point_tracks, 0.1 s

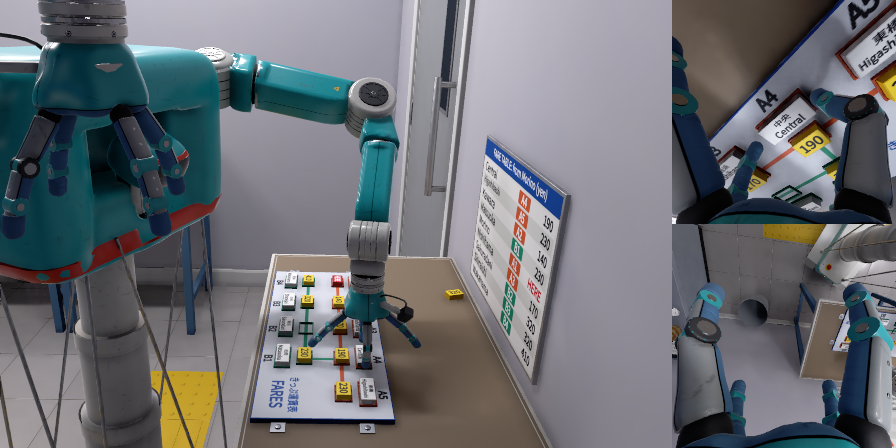R -191 -19 472, -3 94 34, 60 -26 76, 126, tips 0 -73 123, 72 0 123, 0 72 123, -72 0 123. L 52 230 1054, -2 94 34, 2 34 -94, 68, tips 0 40 123, 96 0 109, 0 -41 123, -96 0 109. Base. Camera 1435, 3 -94 -35
0: (86.8, 48.2, 0.431)
1: (12.5, 222.9, 0.417)
2: (175.3, 182.2, 0.528)
3: (0.000, -0.073, 0.123)
4: (0.072, 0.000, 0.123)
5: (0.000, 0.072, 0.123)
6: (-0.072, 0.000, 0.123)
10: (366.1, 289.1, 1.013)
11: (365.1, 361.5, 1.012)
12: (361.9, 335.3, 1.095)
13: (0.000, 0.040, 0.123)
14: (0.096, 0.000, 0.109)
15: (0.000, -0.041, 0.123)
16: (-0.096, 0.000, 0.109)
base: (0.000, 0.000, 0.000)

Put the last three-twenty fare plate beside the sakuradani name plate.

10: (369.8, 280.2, 1.016)
11: (370.7, 354.1, 1.011)
12: (363.5, 325.4, 1.103)
13: (0.000, 0.049, 0.123)
14: (0.095, 0.000, 0.109)
15: (0.000, -0.049, 0.123)
16: (-0.095, 0.000, 0.109)
